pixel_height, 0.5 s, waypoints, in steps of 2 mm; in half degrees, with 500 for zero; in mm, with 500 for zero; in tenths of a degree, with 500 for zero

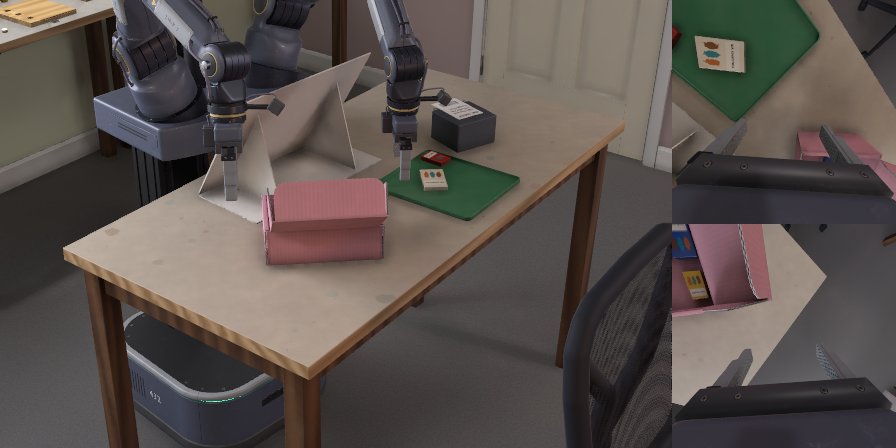R -190 853 1626, 2 97 -23, 8 -23 -97, 92. L 138 975 1971, 0 100 0, 7 0 -100, 104. Base. Camera 1897, 0 50 87, 100 0 0

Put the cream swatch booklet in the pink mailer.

R231186522500500500499 L434147445500502500500 B500500500
